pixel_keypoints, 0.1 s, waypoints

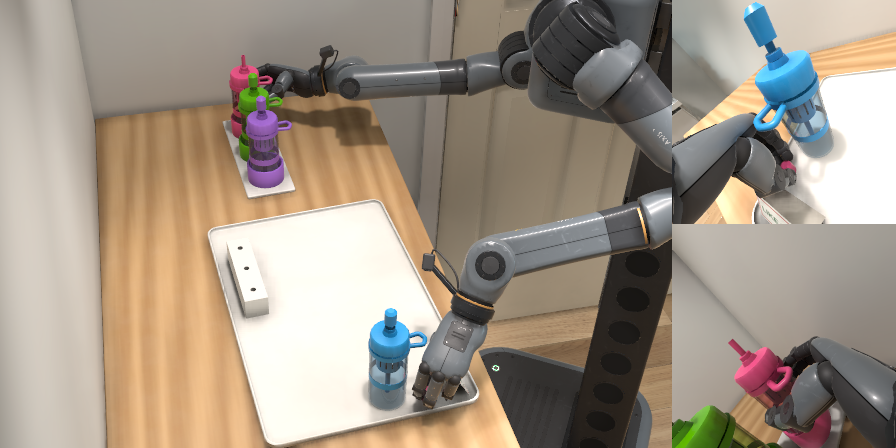R -181 -264 2031, -78 56 -28, -59 -51 62, 50, tips 17 12 124, 26 78 125, 6 78 125, -14 43 57. L 141 251 1501, -15 72 68, 39 -58 71, 10, tips 17 -32 123, 25 -59 124, 6 -58 125, -13 -40 60. Camera 1183, 0 -77 -64

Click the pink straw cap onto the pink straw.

R457264500419318503405300498t503530495i500486498m499483496r500500500 L609663497594732494589746499t501491497i500504498m500504498r500500500
